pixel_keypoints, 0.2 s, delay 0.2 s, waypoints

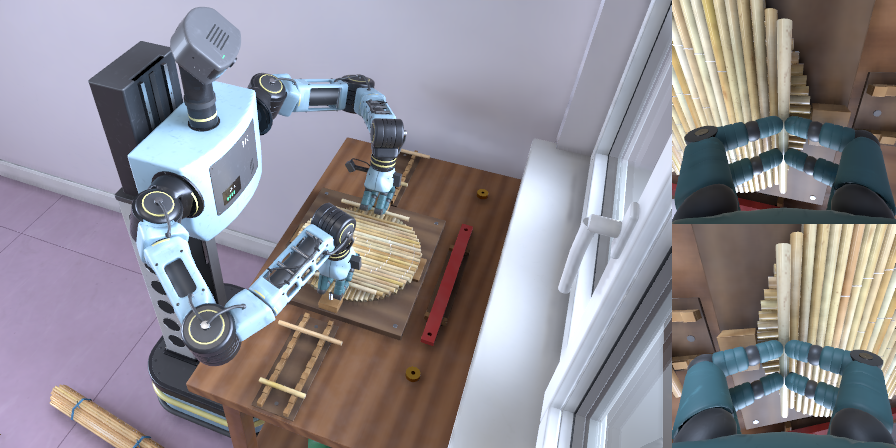R 8 131 1326, 6 59 81, 37 -76 53, 0, tips 19 -8 109, 19 8 109, -19 8 109, -19 -8 109. L 101 -28 1489, -7 82 57, 37 -51 78, 0, tips 19 8 109, 19 -9 109, -19 -9 109, -19 8 109. Base. Camera 1048, 1 -71 -70

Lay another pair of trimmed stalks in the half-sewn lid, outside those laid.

R499545505502592506504585503t500505496i500491493m500492495r500507495 L544424503539483501538487505t500496497i500509494m500508495r500493495 B501500500
